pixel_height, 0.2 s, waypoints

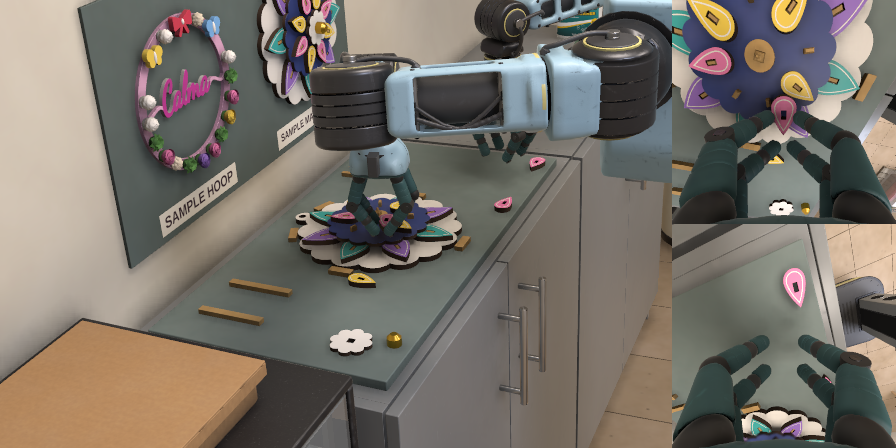R 223 677 1628, -1 100 0, 68 0 -73, 29, tips 18 -23 131, 19 23 131, -19 23 131, -19 -23 131. L 12 673 1375, 0 100 -1, 98 0 -22, 18, tips 18 17 132, 19 -17 132, -19 -11 130, -19 11 130. Base. Camera 747, -4 44 90, 100 9 0

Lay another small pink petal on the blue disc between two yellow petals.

R529150052500468499501t500500500i500500500m500499500r500500500 L374220070500487501486t500498500i500506498m500500500r500500500 B500500500
